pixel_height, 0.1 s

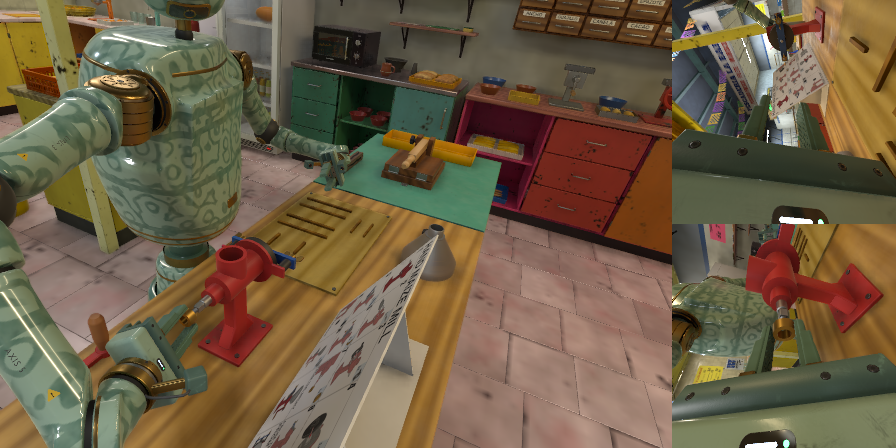R -194 468 442, 12 17 98, 45 87 -21, 27. L 19 471 1023, -17 0 -99, 38 92 -7, 34. Base. Camera 622, 5 51 86, 99 -10 0

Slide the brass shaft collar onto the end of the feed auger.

R185318155500500500473 L325180152 B500500500
